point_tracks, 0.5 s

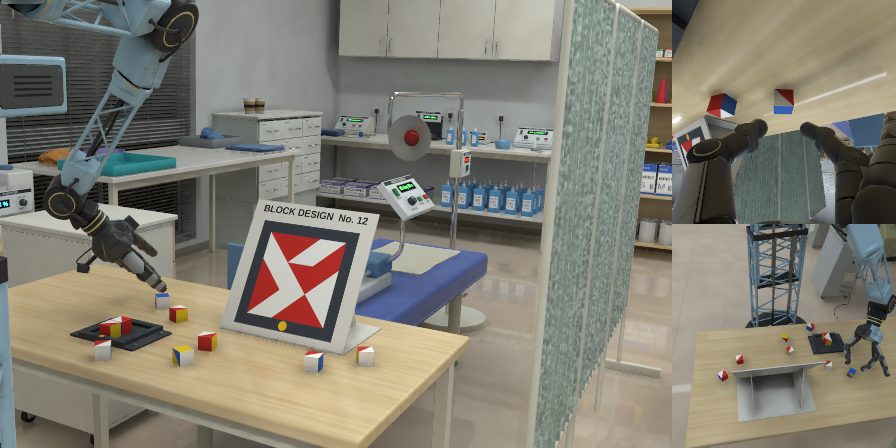R -419 128 1754, 59 68 43, -38 -23 90, 44, tips 0 -35 176, 30 125 157, 0 32 178, -30 124 157. Camera 559, 3 -98 -20
0: (117.1, 243.6, 1.702)
1: (156.5, 282.3, 1.725)
2: (152.0, 274.1, 1.782)
3: (0.000, -0.035, 0.176)
4: (0.030, 0.125, 0.157)
5: (0.000, 0.032, 0.178)
6: (-0.030, 0.124, 0.157)

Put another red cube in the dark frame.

0: (117.3, 252.6, 1.706)
1: (156.5, 290.9, 1.731)
2: (152.3, 283.0, 1.784)
3: (0.000, -0.032, 0.176)
5: (0.000, 0.030, 0.178)
6: (-0.030, 0.125, 0.157)
